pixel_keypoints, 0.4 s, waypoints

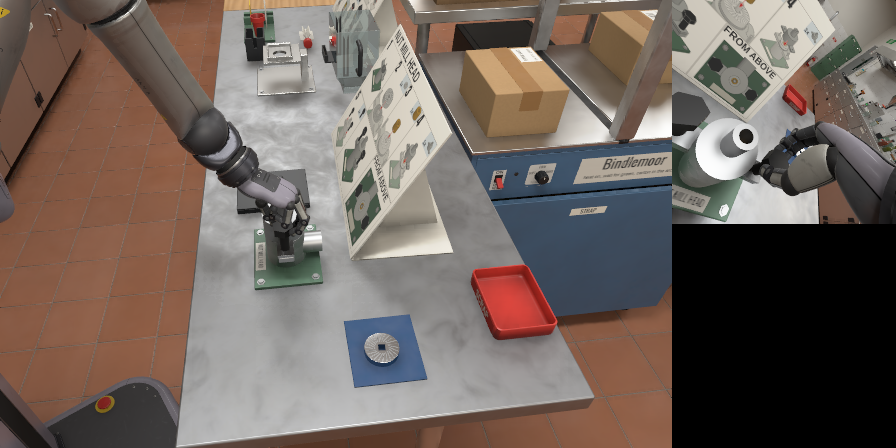R -86 2 824, 1 74 68, 98 11 -13, 22, tips 20 23 104, 19 58 105, 4 58 105, -9 36 47. Base. Camera 1491, -1 -73 -68

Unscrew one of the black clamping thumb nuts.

R439409496440502489452496504t487519493i499491497m501491497r500500500 B500500500
